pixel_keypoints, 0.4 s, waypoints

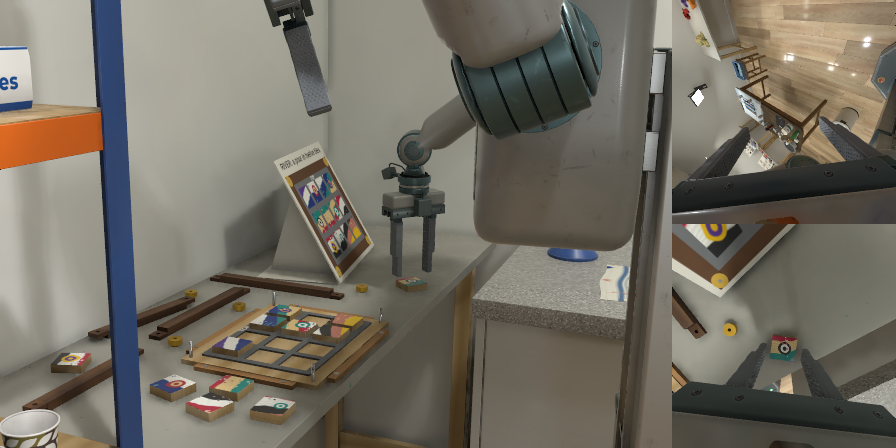R 163 94 1760, 0 97 23, 89 -10 44, 64. L -32 -159 759, 22 79 -57, 19 54 82, 128. Base. Camera 539, 1 -97 -23

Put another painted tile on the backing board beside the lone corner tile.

R576499502558584502591576502 L442133500 B500500500
